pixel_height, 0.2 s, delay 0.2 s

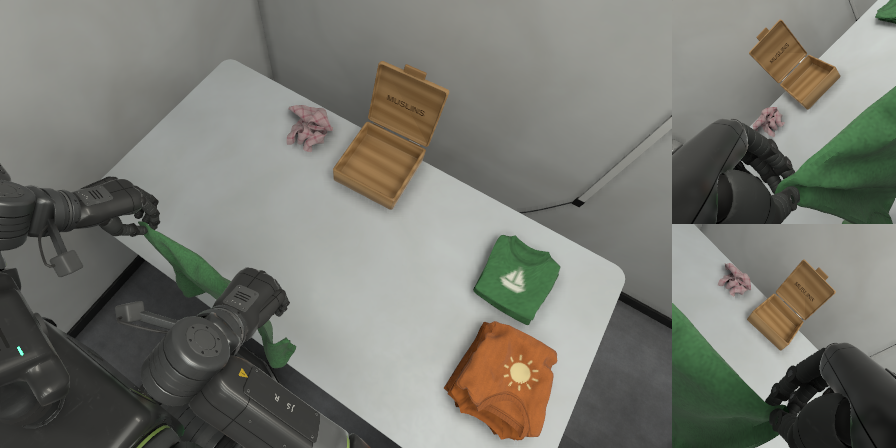R -136 655 149, 1 100 0, 39 -1 92, 0, tips 17 46 122, 26 55 126, 4 54 124, -12 50 122, -27 51 110. L -341 656 287, 1 100 1, -70 1 -72, 0, tips 17 -43 122, 22 -59 125, 4 -58 124, -13 -54 122, -28 -57 109. Base. Camera 1072, -1 91 41, 100 1 0

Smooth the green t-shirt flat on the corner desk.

R263305372499500500500t502524487i494483493m501493496r500500500l500500500 L158231372499500501500t501477488i498514495m500506498r500499500l500500500 B500500500
